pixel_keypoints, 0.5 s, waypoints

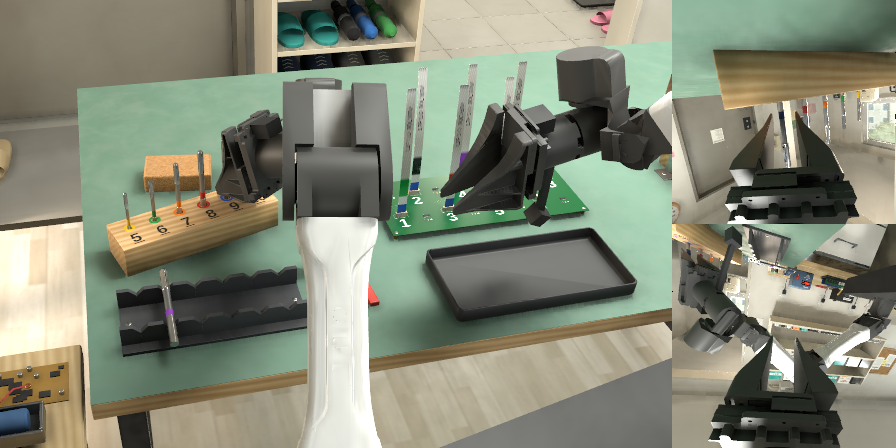R 140 -29 963, -93 30 -22, 37 65 -66, 29. L -146 -53 1137, -79 -5 61, -56 45 -69, 30. Camera 721, 5 -80 -60

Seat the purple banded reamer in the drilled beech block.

R707418500 L468432474389442478412424476
